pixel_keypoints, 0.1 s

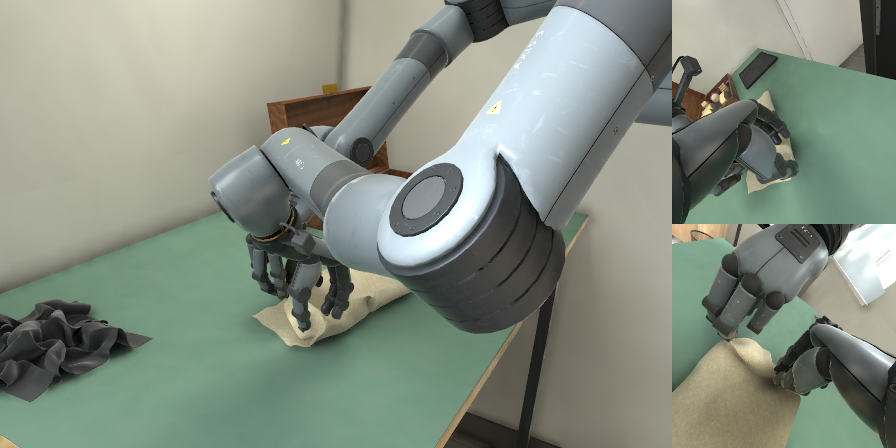R -83 96 876, -4 94 33, -64 23 -74, 0, tips 16 37 124, 24 50 125, 6 50 125, -14 43 56. L -23 122 787, -3 94 34, -67 23 -70, 36, tips 17 -20 124, 26 -73 124, 6 -73 125, -13 -40 67. Base. Camera 1224, 4 -94 -34

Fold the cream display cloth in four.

R445482500448591501440597501t505532485i499483492m500486491r500500500 L485510520468640520497621518t500500500i500500500m500500500r500500500 B500500500
